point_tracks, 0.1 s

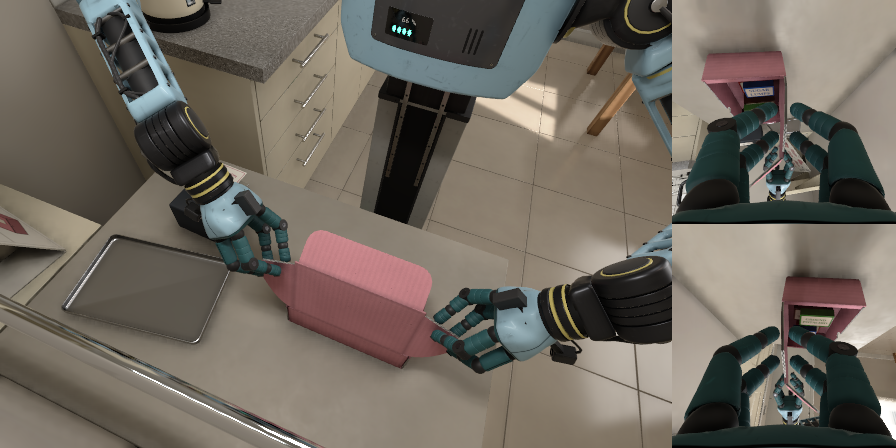R -100 59 567, 46 76 46, 41 -64 65, 9, tips 19 -12 131, 19 13 131, -19 14 131, -19 -13 131. L 157 151 516, -65 35 67, -32 67 -67, 12, tips 18 14 131, 19 -14 131, -19 -13 131, -19 14 131. Base. Camera 666, 5 -58 -81
0: (221.5, 199.2, 0.512)
1: (263.9, 268.3, 0.558)
2: (273.7, 255.0, 0.577)
3: (0.019, -0.012, 0.131)
4: (0.019, 0.013, 0.131)
5: (-0.019, 0.014, 0.131)
6: (-0.019, -0.013, 0.131)
10: (537.2, 316.4, 0.436)
11: (447.6, 342.9, 0.505)
12: (450.4, 322.8, 0.527)
13: (0.018, 0.014, 0.131)
14: (0.019, -0.014, 0.131)
15: (-0.019, -0.013, 0.131)
16: (-0.019, 0.014, 0.131)
base: (0.000, 0.000, 0.000)

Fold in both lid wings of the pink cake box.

0: (228.1, 208.3, 0.520)
1: (270.7, 273.9, 0.568)
2: (277.4, 264.5, 0.581)
3: (0.019, -0.007, 0.131)
4: (0.019, 0.008, 0.131)
5: (-0.019, 0.010, 0.131)
6: (-0.019, -0.008, 0.131)
10: (524.6, 318.9, 0.446)
11: (438.8, 342.5, 0.518)
12: (441.1, 327.0, 0.534)
13: (0.018, 0.010, 0.131)
14: (0.019, -0.010, 0.131)
15: (-0.019, -0.008, 0.131)
16: (-0.019, 0.010, 0.131)
